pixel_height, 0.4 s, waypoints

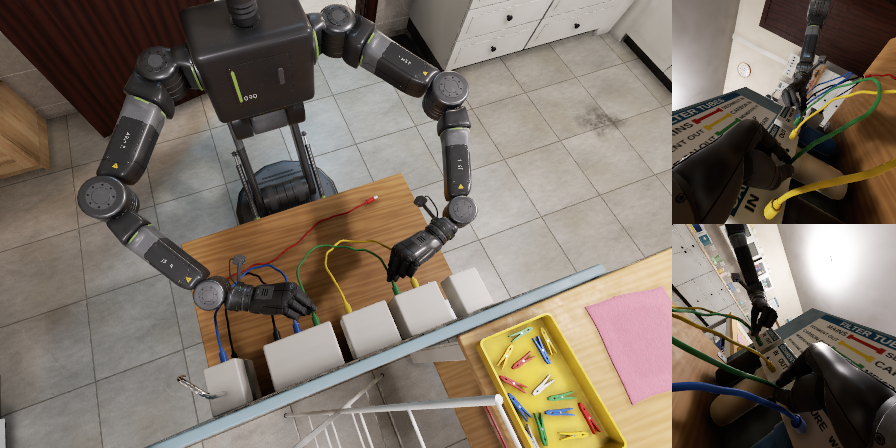R -44 845 129, 71 63 -33, 70 -68 22, 0, tips 16 37 125, 18 54 126, 7 43 69, -10 41 61, -22 40 55. L 159 843 207, -32 71 -63, 78 57 24, 0, tips 14 -38 125, 16 -54 126, 6 -46 62, -10 -43 56, -22 -42 50. Base. Camera 1048, 2 93 38, 100 -2 0

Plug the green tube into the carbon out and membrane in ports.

R308307203499501500500t501518494i501483493m500500500r500500500l500500500 L392276205500500500501t503476490i505527487m500501499r499499498l500499500
